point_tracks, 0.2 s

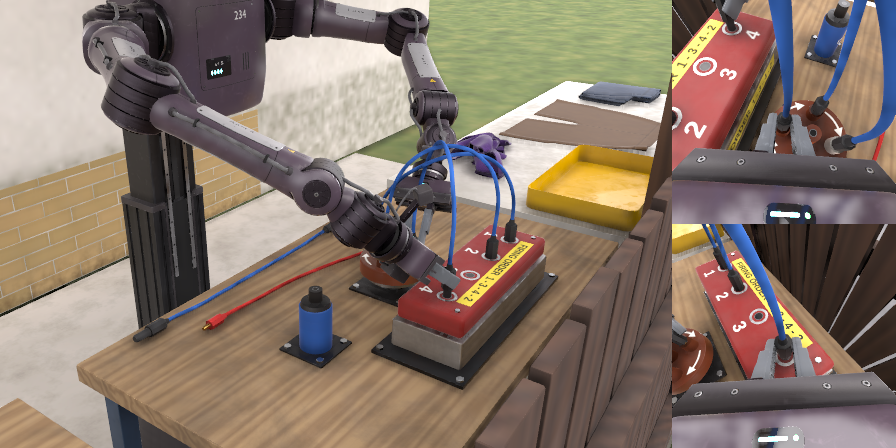R 179 85 1105, 70 44 56, 42 38 -83, 20. L 148 30 1295, -25 92 -31, -94 -15 32, 17. Base. Camera 1534, 1 -91 -42
0: (396.9, 244.5, 1.038)
1: (438.4, 270.2, 1.122)
2: (452.2, 281.2, 1.088)
10: (426.1, 181.9, 1.332)
11: (403.4, 237.1, 1.301)
12: (422.5, 240.1, 1.289)
base: (0.000, 0.000, 0.000)

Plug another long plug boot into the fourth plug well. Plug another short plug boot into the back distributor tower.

0: (396.2, 254.7, 1.046)
1: (440.6, 282.4, 1.122)
2: (447.3, 288.0, 1.105)
10: (425.4, 188.1, 1.337)
11: (407.0, 244.0, 1.304)
12: (417.3, 245.7, 1.297)
